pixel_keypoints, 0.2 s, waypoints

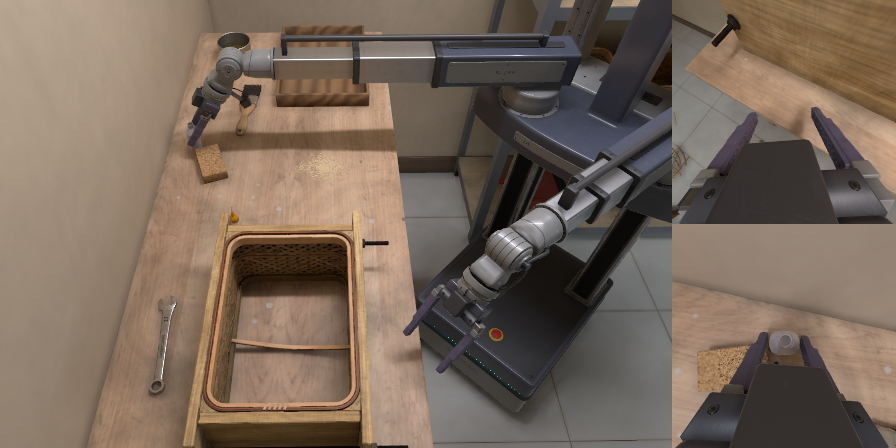R -377 -236 1363, -54 59 60, -15 -77 62, 47. L 167 229 963, -52 77 36, -59 -63 51, 80. Camera 966, 0 -63 -78

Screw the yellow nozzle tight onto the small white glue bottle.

R375315500356379498357350502 L628613500
